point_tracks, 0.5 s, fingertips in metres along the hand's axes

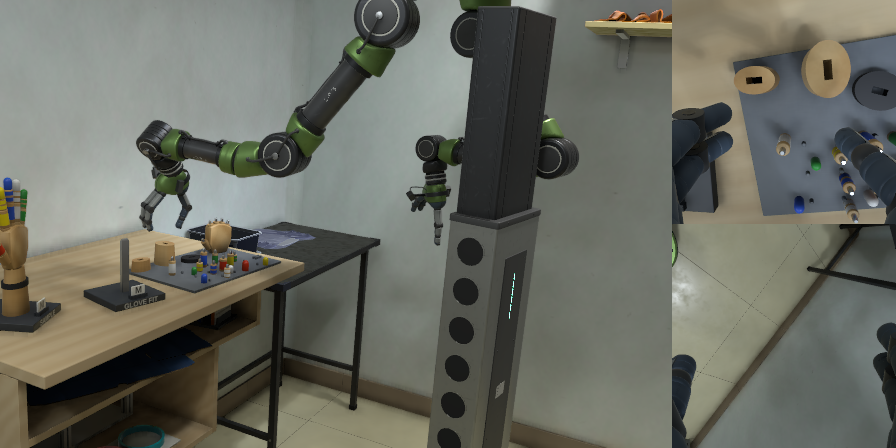R 270 -2 1991, -10 73 67, -31 -66 68, 126, tips 0 -75 146, 12 74 147, -12 74 147. L -452 -2 1765, -26 92 28, 70 -2 72, 74, tips 0 46 145, 12 -45 147, -12 -45 147. Base. Camera 552, 7 -97 -22
0: (434.3, 191.2, 1.910)
1: (436.5, 239.0, 1.941)
2: (416.5, 206.2, 2.040)
3 thumb: (0.000, -0.075, 0.146)
4 index: (0.012, 0.074, 0.147)
5 middle: (-0.012, 0.074, 0.147)
10: (172.0, 179.4, 1.731)
11: (178.5, 222.1, 1.799)
12: (146.9, 222.8, 1.731)
13 thumb: (0.000, 0.046, 0.145)
14 index: (0.012, -0.045, 0.147)
15 middle: (-0.012, -0.045, 0.147)
base: (0.000, 0.000, 0.000)

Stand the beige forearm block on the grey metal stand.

0: (434.4, 191.2, 1.910)
1: (436.5, 239.0, 1.941)
2: (416.5, 206.2, 2.040)
10: (171.5, 184.4, 1.790)
11: (174.2, 223.0, 1.867)
12: (152.3, 229.1, 1.782)
14 index: (0.012, -0.046, 0.147)
15 middle: (-0.012, -0.046, 0.147)
